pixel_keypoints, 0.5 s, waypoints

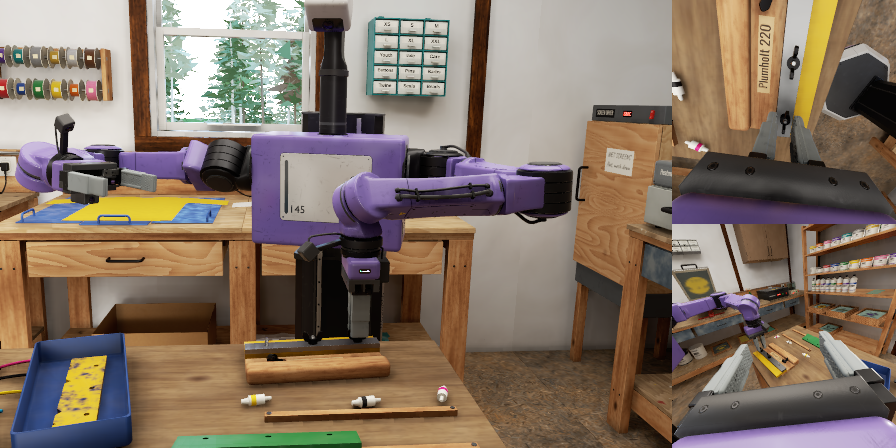R -344 -64 980, 88 18 -44, -47 12 -88, 94. L 36 168 985, -2 98 20, -11 -20 97, 22. Camera 413, 2 -98 -20

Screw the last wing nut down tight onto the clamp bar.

R241424500 L516525490514622502514643477
